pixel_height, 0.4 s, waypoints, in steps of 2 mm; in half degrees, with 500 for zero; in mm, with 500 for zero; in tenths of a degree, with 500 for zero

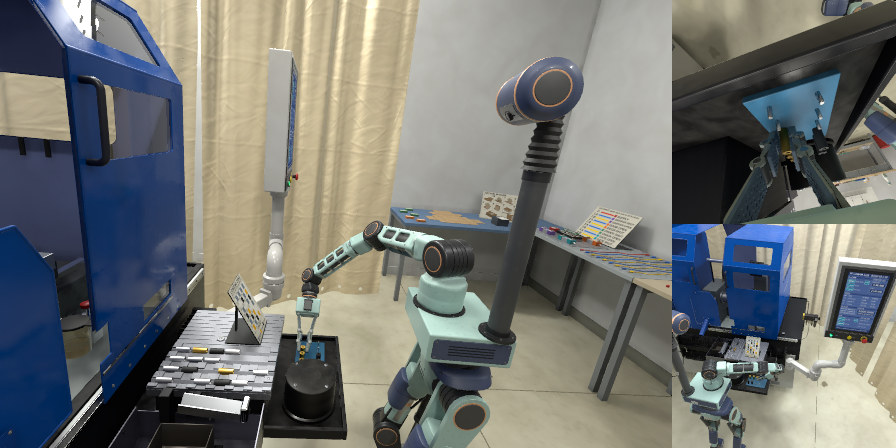R -50 794 1103, -1 70 -71, 100 0 -1, 17. Base. Camera 1514, 2 26 96, 100 -9 0

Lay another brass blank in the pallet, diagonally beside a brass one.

R303328401516483518483 B500500500
